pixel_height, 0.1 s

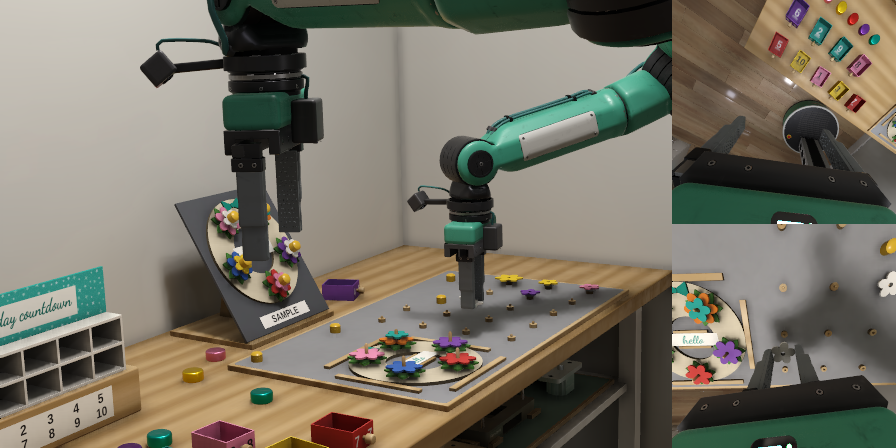R 190 415 1586, 1 100 0, 43 0 90, 32. L -60 173 912, 0 100 0, 19 0 98, 110. Base. Camera 483, -1 18 98, 100 4 0

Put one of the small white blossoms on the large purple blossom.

R460305068500508500496 L273231310500500500500 B500500500
